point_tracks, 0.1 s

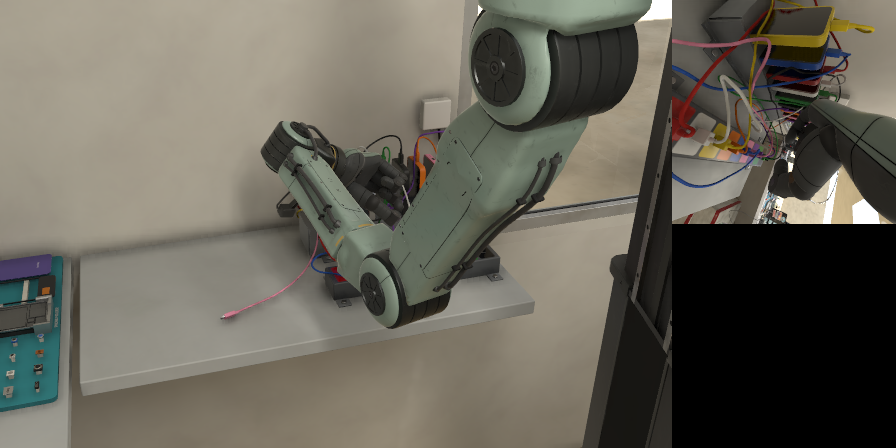R 119 -18 1378, 81 59 9, 17 -37 91, 18, tips 22 31 129, 22 84 130, 8 52 90, -14 49 80. Camera 1612, -1 -88 -47
0: (347.4, 172.9, 1.368)
1: (400.7, 216.8, 1.361)
2: (402.7, 209.0, 1.396)
3: (0.022, 0.031, 0.129)
4: (0.022, 0.084, 0.130)
5: (0.008, 0.052, 0.090)
6: (-0.014, 0.049, 0.080)

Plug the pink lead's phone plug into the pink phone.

0: (335.9, 158.7, 1.337)
1: (382.6, 211.0, 1.346)
2: (382.4, 204.1, 1.381)
3: (0.022, 0.030, 0.128)
4: (0.022, 0.083, 0.130)
5: (0.008, 0.053, 0.090)
6: (-0.014, 0.048, 0.080)
